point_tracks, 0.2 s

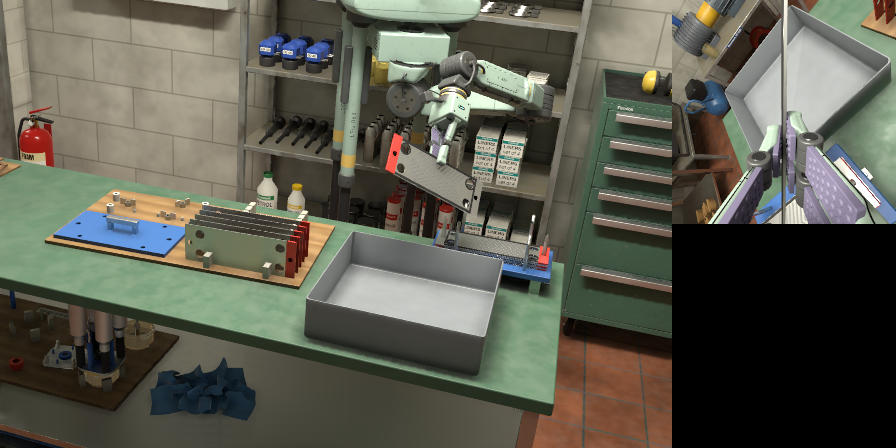R 232 -145 1783, -23 90 -38, -53 21 82, 3. Base. Camera 870, 7 -91 -42
0: (448.4, 112.8, 1.828)
1: (442.0, 156.7, 1.773)
2: (435.4, 159.6, 1.793)
base: (0.000, 0.000, 0.000)

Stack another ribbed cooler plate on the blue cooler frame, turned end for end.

0: (468.8, 128.0, 1.853)
1: (461.9, 167.2, 1.785)
2: (458.0, 171.4, 1.802)
